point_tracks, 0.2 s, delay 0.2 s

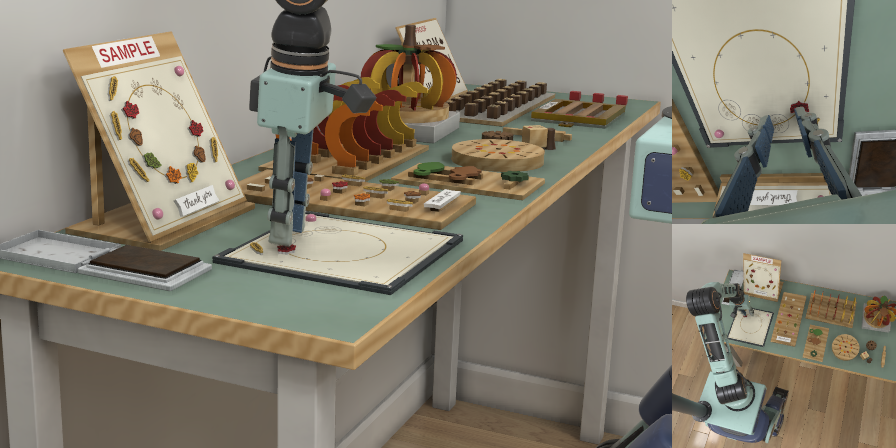R -56 -5 1298, -8 92 38, -29 35 -89, 34. Base. Camera 401, 2 -96 -28
0: (294.2, 120.8, 1.252)
1: (294.6, 211.1, 1.322)
2: (279.4, 227.0, 1.274)
base: (0.000, 0.000, 0.000)

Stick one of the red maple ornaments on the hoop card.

0: (293.2, 123.8, 1.253)
1: (294.1, 213.6, 1.324)
2: (278.8, 229.8, 1.276)
